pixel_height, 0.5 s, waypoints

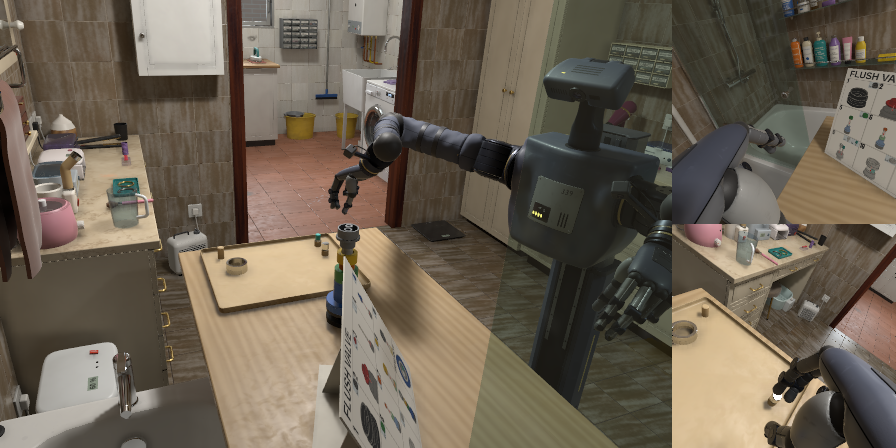R 33 530 1327, -19 97 -13, -58 0 81, 27, tips 15 26 124, 24 68 125, 6 68 125, -10 40 66, -21 39 59. L 428 435 678, -48 88 -3, 37 23 90, 96, tips 15 13 123, 24 -105 124, 6 -106 125, -10 -40 66, -21 -39 59. Base. Camera 727, 2 40 92, 100 -4 0

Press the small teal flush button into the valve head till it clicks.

R325223077500544498501t500499500i500500500m500500500r500500500l500500500 L602315291t500500500i500500500r500500499l500500500 B500500500
